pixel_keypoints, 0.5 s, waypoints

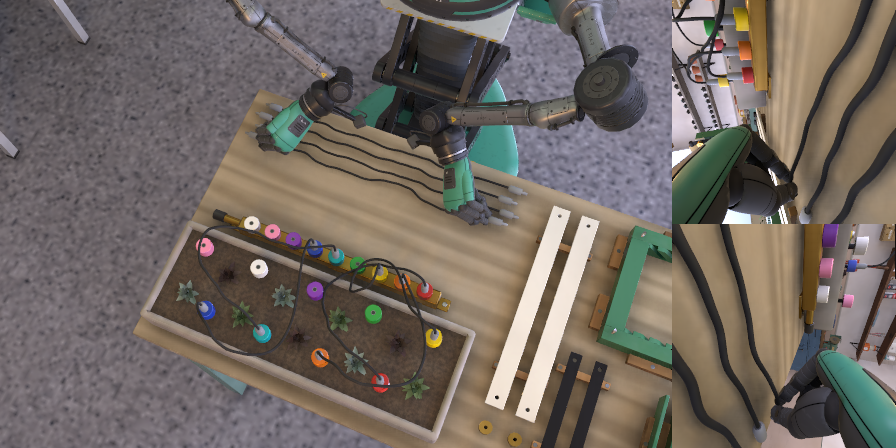R -151 -183 1574, -67 -4 74, -37 88 -29, 0, tips 15 40 125, 16 55 127, 7 44 69, -10 41 62, -22 39 56. L 296 -16 1475, 76 49 42, 40 -87 30, 0, tips 15 -39 125, 16 -55 126, 7 -44 69, -10 -41 61, -21 -40 56. Base. Camera 1413, -7 -36 -93

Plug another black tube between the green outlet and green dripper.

R448341435430353452426367453t501509497i502489496m500500496r500501496l501501498 L611428428642467453638481453t501492498i502512496m500500497r499499498l500499497 B500500500
